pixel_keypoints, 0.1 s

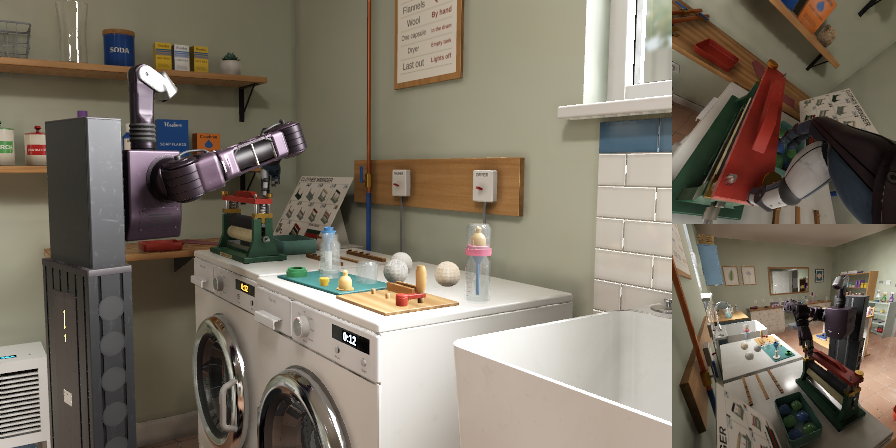R -225 -99 2022, 1 100 9, -19 -9 98, 66, tips 24 -1 104, 20 77 105, 5 78 105, -8 34 56, -18 33 50. Base. Camera 1157, 0 -100 -9

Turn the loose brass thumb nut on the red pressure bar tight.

R430398500431454503429453498t495505501i500496500m500495500r500500500l500500500 B500500500
